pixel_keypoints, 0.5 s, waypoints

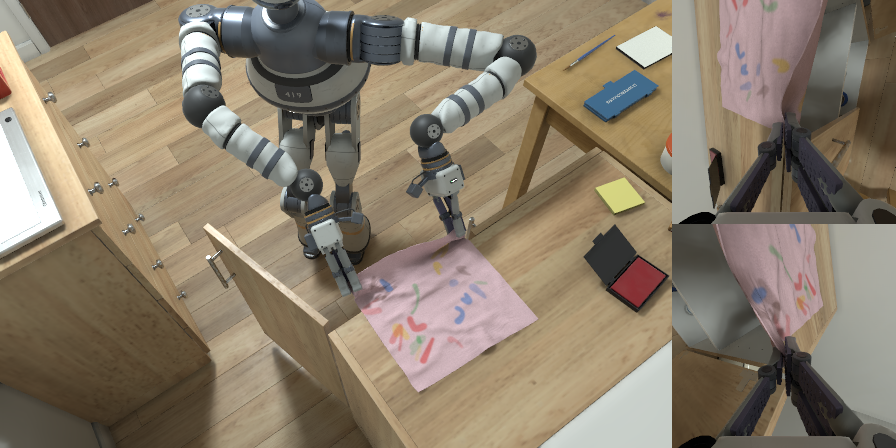R 29 130 1139, 39 92 7, -4 9 -100, 1. L 268 11 1187, 35 89 30, -41 -15 90, 1. Camera 1866, -10 -53 -84

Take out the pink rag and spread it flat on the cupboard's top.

R490508509510583510510585516 L595436495611497513615499520
